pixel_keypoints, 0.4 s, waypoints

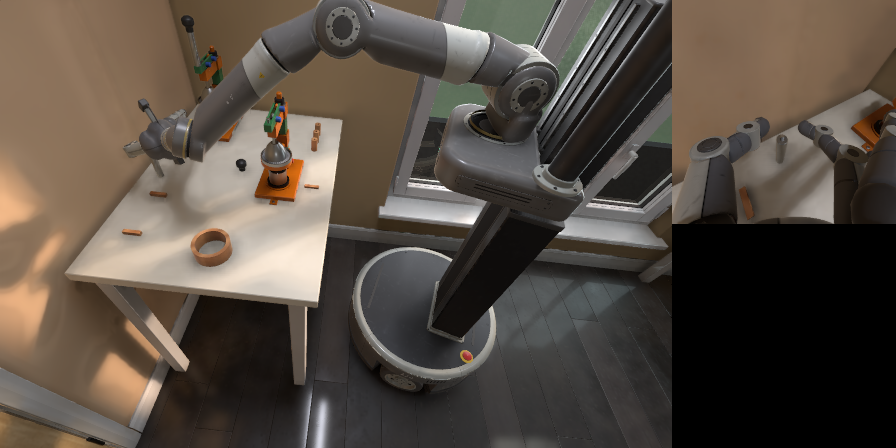R -527 -233 883, -74 -17 65, 61 -57 55, 39, tips 0 -32 176, 30 125 156, 0 30 178, -30 124 157. Base. Camera 1426, 8 -67 -74

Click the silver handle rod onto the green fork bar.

R336403552310407549328394547t500500500i500501500m500500500r500500500 B500500500
